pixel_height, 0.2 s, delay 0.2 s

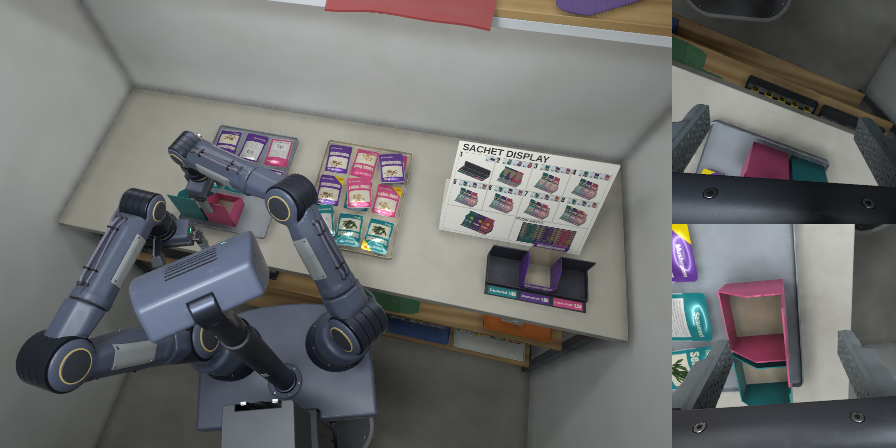R -407 1108 658, 0 100 0, -24 0 -97, 80. L -428 1002 440, 0 100 0, -100 0 -8, 110. Base. Camera 1305, -5 89 45, 100 5 0

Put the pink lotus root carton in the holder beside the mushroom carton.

R210202150500500500460 L181250303 B500500500
